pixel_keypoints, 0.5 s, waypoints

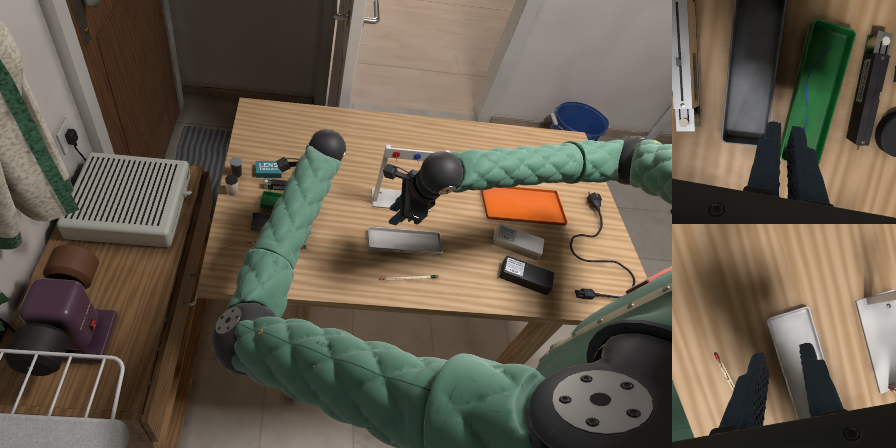R 143 -24 1223, -36 39 85, 12 -88 46, 27. L -88 -68 1323, -32 50 81, 10 -83 55, 8. Camera 1084, 11 -62 -78

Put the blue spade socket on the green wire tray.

R582451500 L458437402449459418447479418
